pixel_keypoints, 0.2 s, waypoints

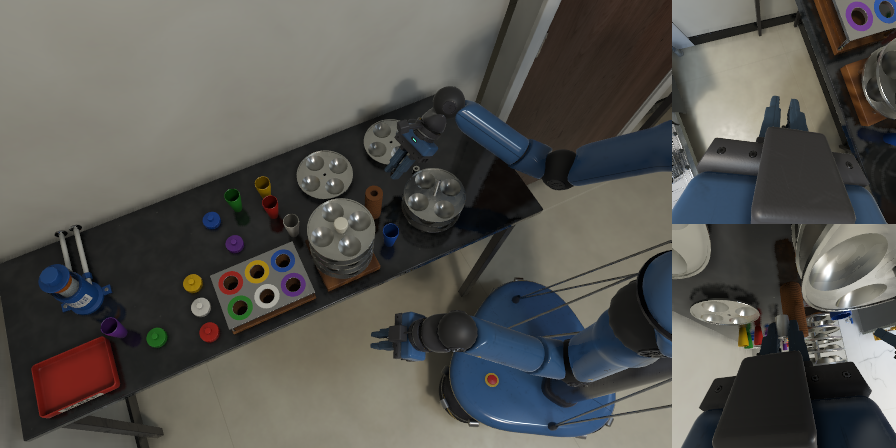R 150 -137 1296, -53 68 51, 59 73 -36, 16. L 97 264 1128, -62 26 74, 9 -92 39, 14. Base. Camera 1234, -3 -43 -90

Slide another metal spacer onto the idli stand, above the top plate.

R601367464567412466572421470 L580665500 B500500500
